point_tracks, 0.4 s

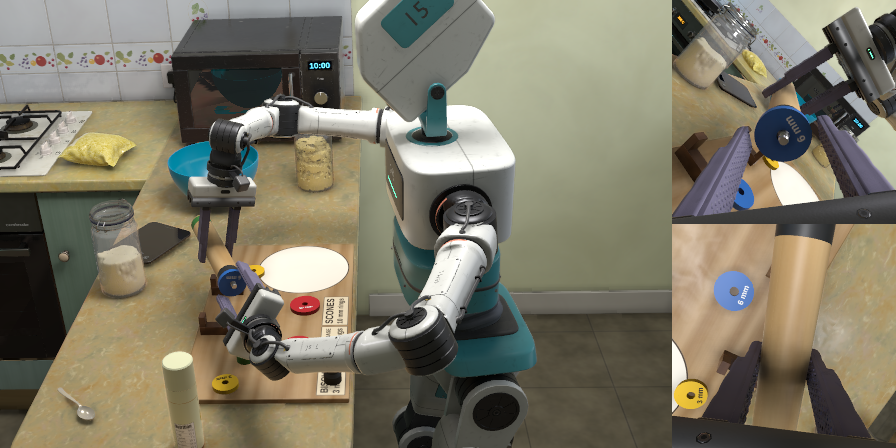R -249 64 1851, -15 91 39, -92 1 -38, 43. L -198 116 1729, -35 -42 84, 50 -84 -21, 68. Base. Camera 1074, -4 -88 -47
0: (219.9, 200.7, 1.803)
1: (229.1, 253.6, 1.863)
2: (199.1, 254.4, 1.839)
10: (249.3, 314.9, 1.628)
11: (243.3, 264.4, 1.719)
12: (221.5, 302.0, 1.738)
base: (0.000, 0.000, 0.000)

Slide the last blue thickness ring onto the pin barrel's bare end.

0: (220.2, 199.6, 1.803)
1: (227.0, 252.8, 1.860)
2: (201.6, 253.3, 1.840)
10: (253.8, 322.2, 1.606)
11: (247.5, 271.0, 1.697)
12: (225.4, 309.1, 1.715)
